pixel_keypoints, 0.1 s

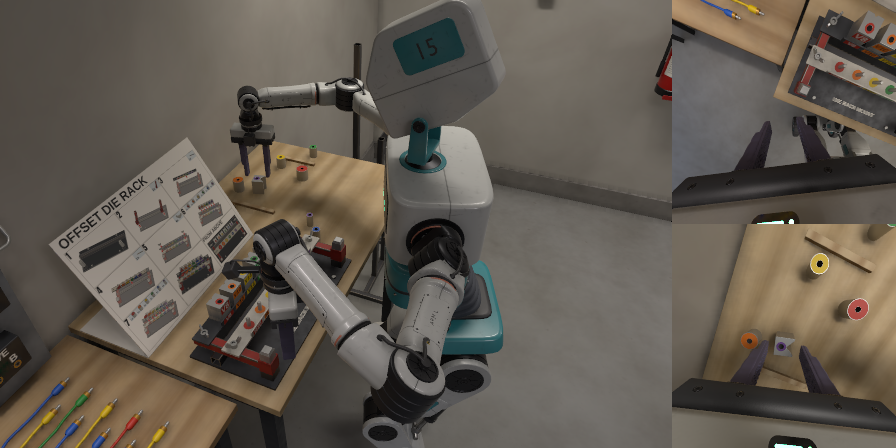R -256 -170 1682, 1 77 64, 99 8 -11, 58. L -93 229 1005, 1 77 64, -13 -63 77, 47. Base. Camera 1004, -1 -77 -63

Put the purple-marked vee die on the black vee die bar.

R418383510411430509434431510 L447611500 B500500500
